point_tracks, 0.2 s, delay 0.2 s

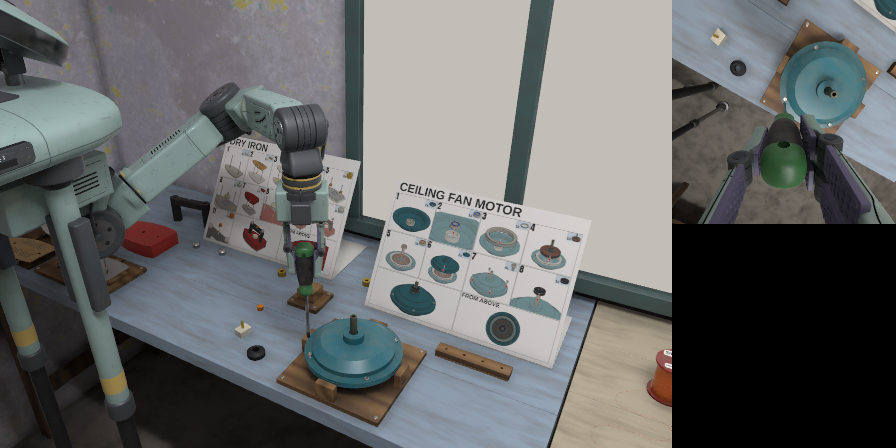R -54 68 995, 1 88 47, 100 0 -1, 31. Base. Camera 1569, -2 -88 -47
0: (301.6, 200.1, 0.939)
1: (289.5, 262.1, 0.996)
2: (318.6, 262.1, 0.995)
base: (0.000, 0.000, 0.000)

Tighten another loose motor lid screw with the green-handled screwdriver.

0: (301.4, 204.1, 0.941)
1: (292.1, 265.8, 0.998)
2: (316.1, 265.6, 0.998)
